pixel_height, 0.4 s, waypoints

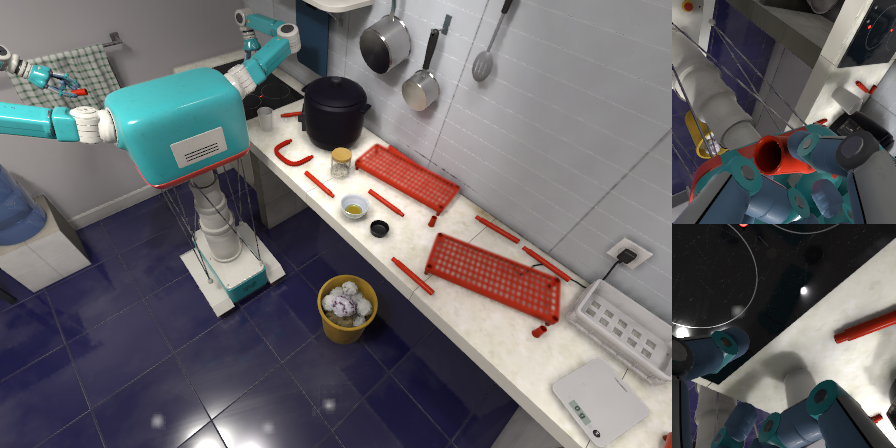R -349 827 1671, 18 95 -26, 65 -31 -69, 56, tips 0 -35 124, -17 0 79, 0 35 123, -33 0 123. L -964 730 1197, 65 70 30, -25 -17 95, 17, tips 0 12 123, -17 0 79, 0 -18 127, -33 0 123. Base. Camera 1021, 5 78 63, 100 -6 0

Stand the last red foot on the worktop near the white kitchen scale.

R272070173484453508500i500500500r500500500 L072090291500500500486t500497498m500505498
